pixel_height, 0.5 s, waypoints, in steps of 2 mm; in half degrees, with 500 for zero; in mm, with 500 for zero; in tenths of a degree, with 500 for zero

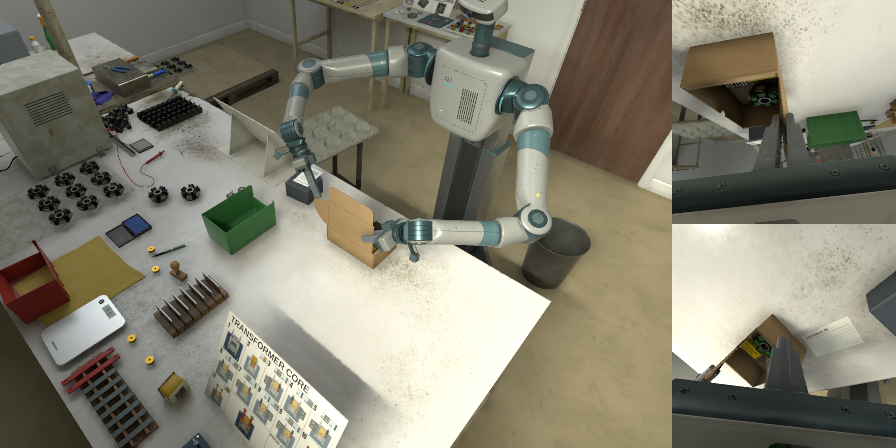R -78 1086 1241, 34 87 -35, 12 33 94, 0. L 99 1093 1027, -56 64 52, -68 0 -74, 8. Base. Camera 2015, 0 71 71, 100 1 0

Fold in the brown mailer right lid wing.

R307196469506536461501 L366237461500499500497 B500500500
